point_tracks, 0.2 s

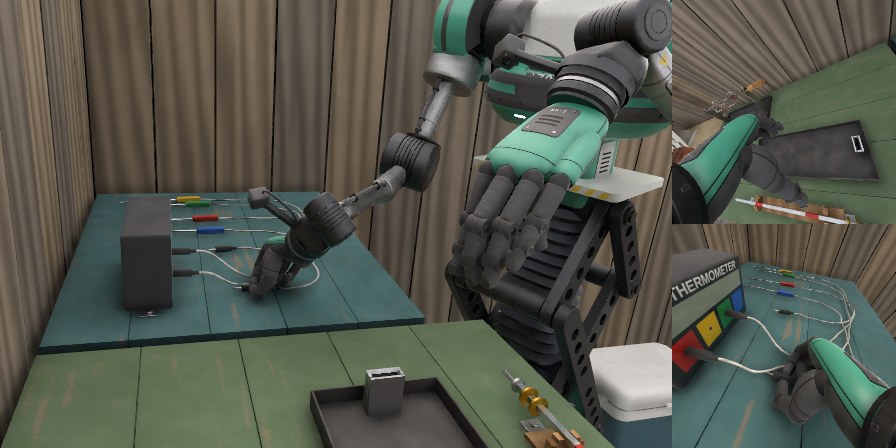R -140 114 946, -52 83 20, -16 -33 93, 2, tips 18 34 106, 18 58 108, 7 44 74, -10 40 66, -21 39 60. L 152 25 518, -7 94 33, 76 -16 63, 96, tips 15 12 123, 21 -106 124, 4 -106 125, -13 -107 122, -28 -104 102. Base. Camera 422, 7 -94 -33
0: (287.2, 231.9, 0.921)
1: (250.5, 294.8, 0.936)
2: (250.2, 289.0, 0.956)
3: (0.018, 0.034, 0.106)
4: (0.018, 0.058, 0.108)
5: (0.007, 0.044, 0.074)
6: (-0.010, 0.040, 0.066)
7: (-0.021, 0.039, 0.060)
10: (527.0, 117.0, 0.479)
11: (537.9, 238.7, 0.554)
12: (463.7, 263.7, 0.481)
13: (0.015, 0.012, 0.123)
14: (0.021, -0.106, 0.124)
15: (0.004, -0.106, 0.125)
16: (-0.013, -0.107, 0.122)
17: (-0.028, -0.104, 0.102)
base: (0.000, 0.000, 0.000)

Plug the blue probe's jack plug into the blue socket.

0: (287.1, 233.5, 0.922)
1: (250.6, 296.2, 0.937)
2: (250.3, 290.8, 0.956)
3: (0.018, 0.040, 0.103)
4: (0.019, 0.050, 0.105)
5: (0.007, 0.044, 0.071)
6: (-0.010, 0.040, 0.063)
7: (-0.021, 0.039, 0.057)
10: (526.3, 117.4, 0.478)
11: (537.4, 239.1, 0.554)
12: (463.0, 264.2, 0.481)
